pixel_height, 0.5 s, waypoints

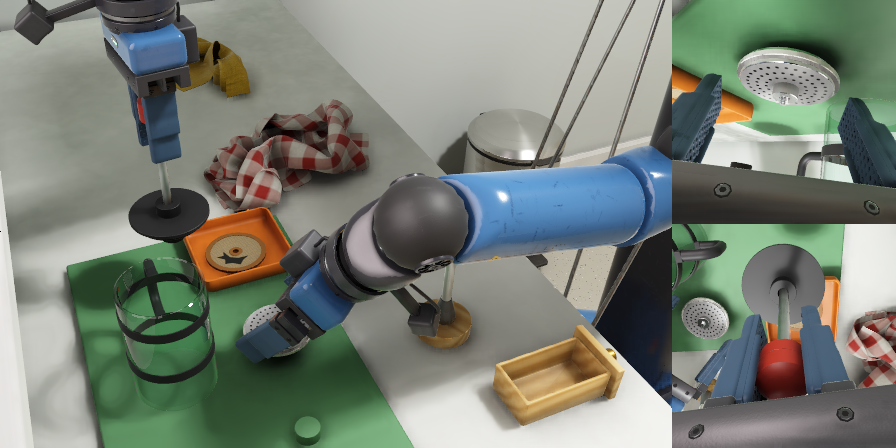R -171 380 621, -1 100 0, -50 0 87, 27. L -55 531 531, -56 77 31, -44 4 -90, 86. Base. Camera 579, 0 62 79, 100 -1 0

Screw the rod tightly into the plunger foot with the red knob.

R238188179500481500491 L279325032508510524479 B500500500
